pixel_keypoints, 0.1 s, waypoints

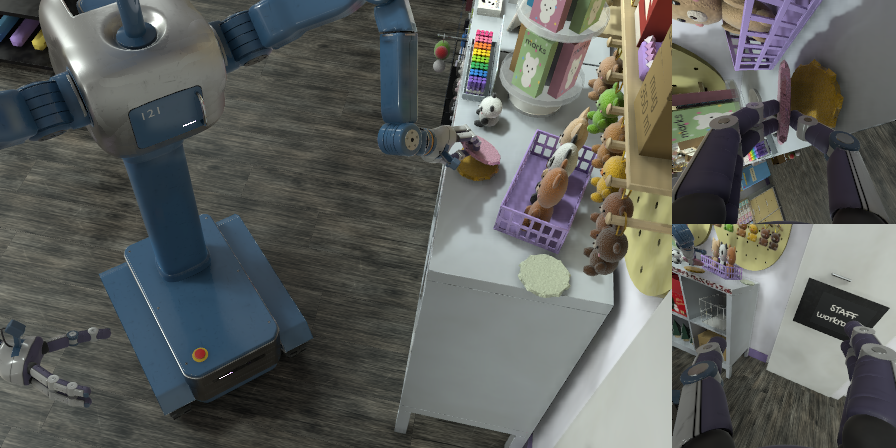R -411 235 1184, 99 9 13, 6 55 -83, 126, tips 0 -75 146, 12 74 147, -12 74 147. L 308 -176 1631, 74 1 67, -48 70 53, 6, tips 0 11 144, 12 -12 147, -12 -12 146. Camera 2216, 1 -60 -80

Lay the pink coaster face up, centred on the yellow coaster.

R183699500267662500247755500i500500500m500500500 L597383508626399509631390511t500492496i500509496m500509497
